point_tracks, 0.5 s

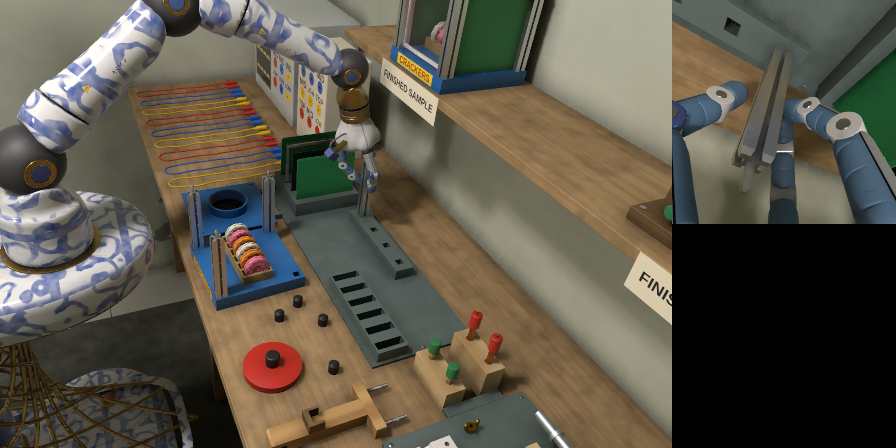R 58 -101 1207, 13 75 65, -41 -56 72, 20, tips 0 -39 147, 7 2 148, -6 2 148. Base. Camera 737, 7 -81 -59
0: (355.8, 128.5, 1.129)
1: (366.0, 180.8, 1.192)
2: (357.9, 171.7, 1.221)
3: (0.000, -0.039, 0.147)
4: (0.007, 0.002, 0.148)
5: (-0.006, 0.002, 0.148)
base: (0.000, 0.000, 0.000)

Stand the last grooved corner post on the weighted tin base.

0: (355.9, 128.7, 1.129)
1: (364.3, 178.7, 1.199)
2: (360.1, 174.1, 1.214)
3: (0.000, -0.030, 0.147)
4: (0.005, 0.002, 0.146)
5: (-0.003, 0.002, 0.146)
